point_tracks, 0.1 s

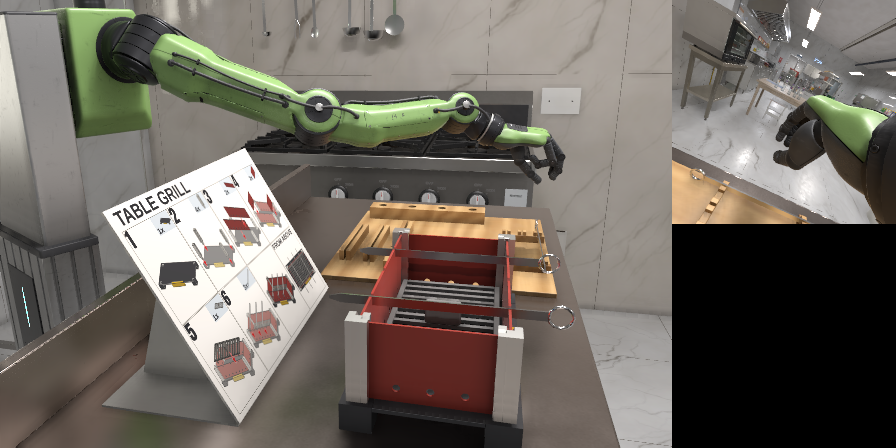R 427 -101 1206, 46 83 31, 87 -35 -35, 14, tips 15 32 124, 24 61 125, 6 61 125, -10 40 66. Base. Camera 1318, -2 -95 -30
0: (521.9, 122.1, 1.169)
1: (534.8, 177.1, 1.212)
2: (551.5, 170.7, 1.200)
3: (0.015, 0.032, 0.124)
4: (0.024, 0.061, 0.125)
5: (0.006, 0.061, 0.125)
6: (-0.010, 0.040, 0.066)
base: (0.000, 0.000, 0.000)

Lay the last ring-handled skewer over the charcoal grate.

0: (520.5, 136.3, 1.178)
1: (533.3, 190.4, 1.221)
2: (550.0, 184.2, 1.209)
4: (0.024, 0.062, 0.125)
5: (0.006, 0.061, 0.126)
